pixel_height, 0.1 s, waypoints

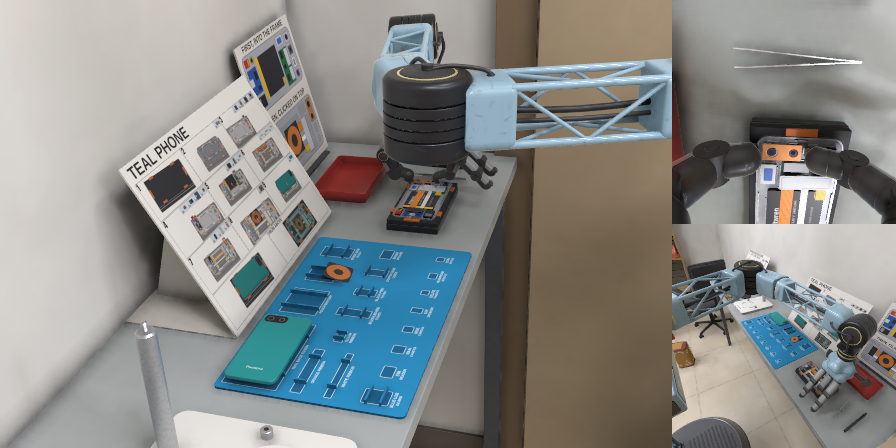R 118 730 1563, 4 100 0, 95 -4 -31, 35, tips 0 -31 158, 30 123 159, 0 28 160, -30 124 157. Camera 759, -3 46 89, 100 7 0

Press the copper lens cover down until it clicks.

R423174038500500500499t500500501i500502499m500500500r500500500
